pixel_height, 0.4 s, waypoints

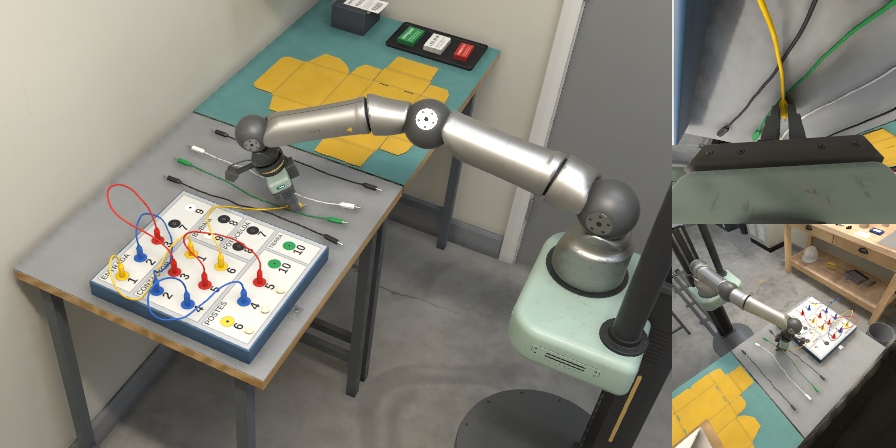R -27 1264 1476, 39 92 11, -27 0 96, 11. Camera 1284, 4 67 74, 100 -6 0

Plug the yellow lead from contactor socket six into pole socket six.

R278196122494521536489
